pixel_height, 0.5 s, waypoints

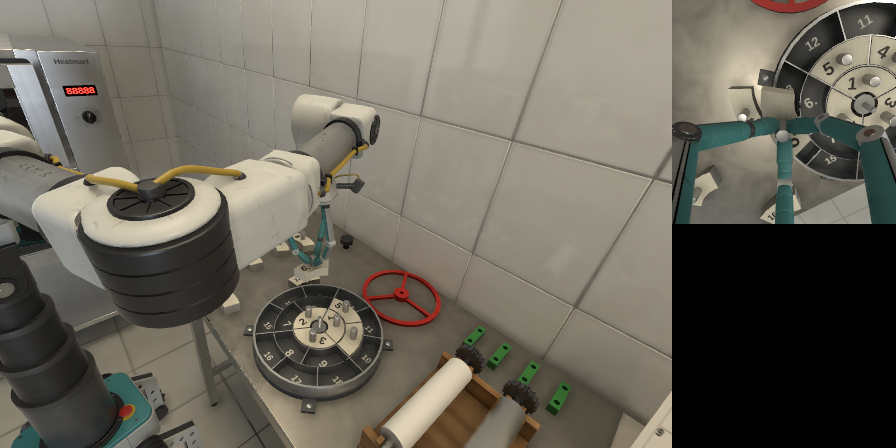R -18 421 557, 1 100 0, -36 1 -93, 9, tips 0 -12 198, 8 5 199, -10 6 199. Base. Camera 543, 4 51 86, 100 -7 0

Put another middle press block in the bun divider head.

R314283086499537500491t500510497i487494495m513491494 B500500500
